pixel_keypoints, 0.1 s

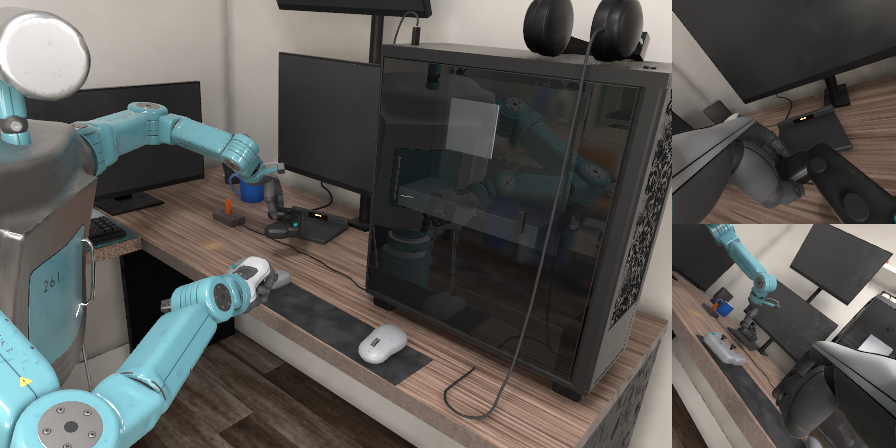R -130 134 996, 19 56 81, 33 -81 48, 0, tips 21 44 81, 17 47 124, 6 44 74. L -153 -35 1425, 20 89 41, -9 44 -89, 33, tips 15 -21 124, 21 -69 125, 4 -69 125. Camera 602, 4 -93 -37

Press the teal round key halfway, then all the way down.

R406560500i500500500m500500500 L427411522439477531437468521t503467489i500521494m500511496
